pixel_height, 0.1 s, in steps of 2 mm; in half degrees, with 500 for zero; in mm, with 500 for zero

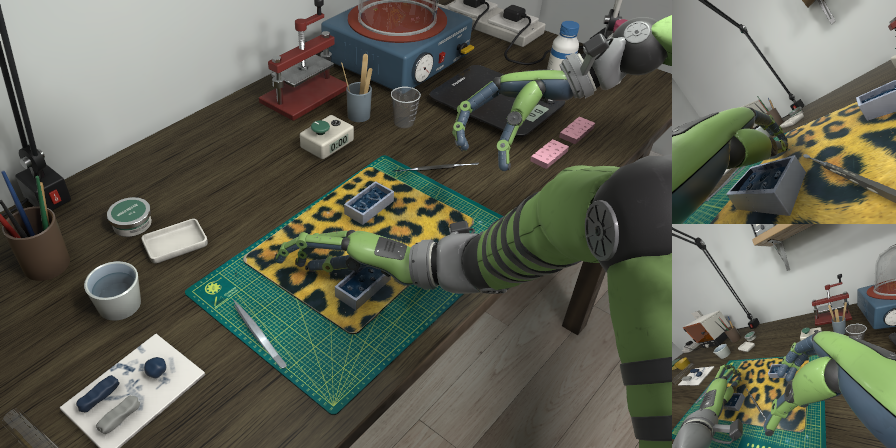R 209 583 799, -53 64 -55, -72 0 69, 59, tips 15 4 146, 23 78 144, 6 78 144. L -17 734 675, -57 81 16, 78 59 -21, 17, tips 23 -81 135, 23 -97 144, 5 -128 143. Camera 1475, -1 67 74, 100 1 0

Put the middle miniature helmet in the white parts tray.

R484149446t500500500i500500499m500500500 L331283372499501497499t500499500i500500500m500500500
